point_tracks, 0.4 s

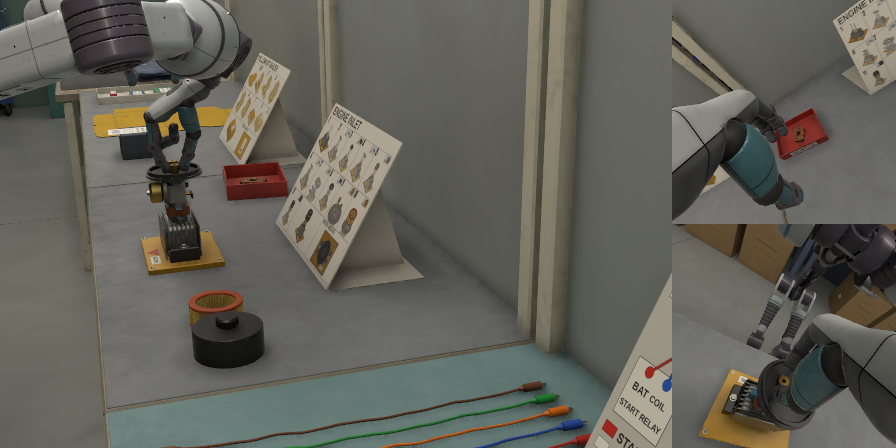R -319 -121 1753, 4 96 29, -99 8 -13, 3, tips 22 41 153, 24 75 155, 9 55 79. L -436 -352 2128, 3 95 32, -96 11 -24, 80, tips 21 -8 153, 34 -108 155, 9 -108 154. Base. Camera 628, -3 -95 -31
0: (167.8, 101.2, 1.718)
1: (179.5, 161.4, 1.755)
2: (167.6, 162.2, 1.752)
3: (0.022, 0.041, 0.153)
4: (0.024, 0.075, 0.155)
5: (0.009, 0.055, 0.079)
10: (148.2, 25.0, 2.090)
11: (131.5, 77.5, 2.116)
12: (173.7, 74.7, 2.140)
13: (0.021, -0.008, 0.153)
14: (0.034, -0.108, 0.155)
15: (0.009, -0.108, 0.154)
base: (0.000, 0.000, 0.000)

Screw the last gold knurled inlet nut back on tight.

0: (169.2, 101.2, 1.715)
1: (176.6, 162.5, 1.745)
2: (171.0, 160.8, 1.759)
3: (0.022, 0.053, 0.149)
4: (0.026, 0.062, 0.150)
10: (148.1, 25.1, 2.090)
11: (131.5, 77.5, 2.116)
12: (173.6, 74.8, 2.140)
14: (0.034, -0.108, 0.154)
